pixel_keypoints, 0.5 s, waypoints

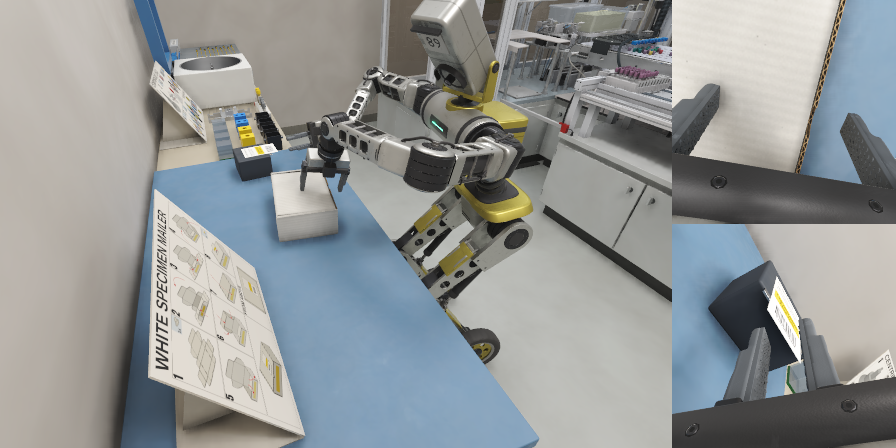R -157 -280 1288, -93 28 -24, -17 -90 -40, 25. L -41 -107 1057, -20 63 75, 97 1 25, 100. Base. Camera 1399, -3 -81 -59

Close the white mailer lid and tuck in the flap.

R482366518453389525449368514 L491397501506445502462444500 B500500500
